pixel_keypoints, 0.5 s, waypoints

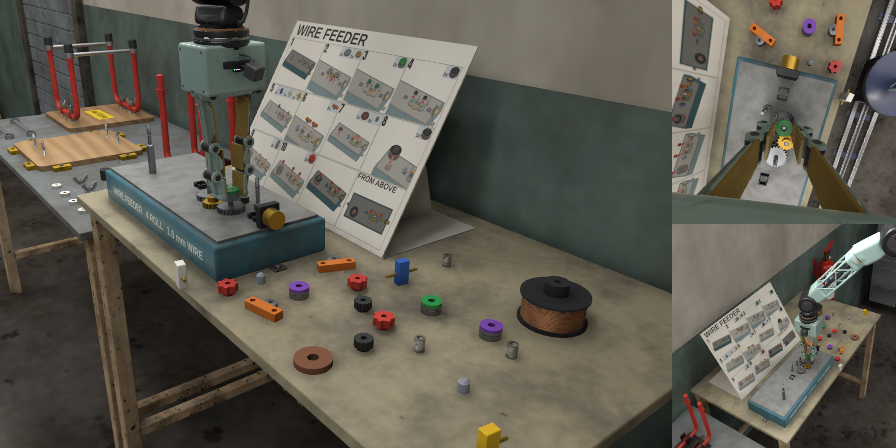R -187 -71 1128, -1 93 38, -73 25 -63, 31. Base. Camera 1308, 1 -92 -38

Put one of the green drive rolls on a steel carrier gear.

R390349504398446496389450513
